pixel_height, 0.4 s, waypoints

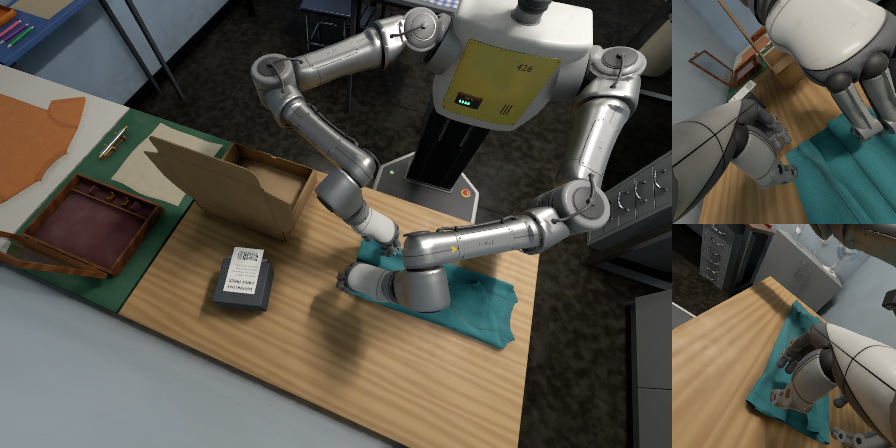R 118 753 307, 2 100 -1, 93 -2 -37, 34, tips 14 26 134, 25 76 136, 7 75 135, -11 76 131. L 71 753 189, -2 100 2, 93 3 -37, 33, tips 15 -26 134, 25 -76 136, 7 -75 135, -11 -76 131. Base. Camera 812, 1 90 43, 100 -1 0

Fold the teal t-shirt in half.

R374243032500500500501t500499500i500500500m500500500r500500500 L358287020498500500501t500500500i500501500m500500500r500500500 B500500500
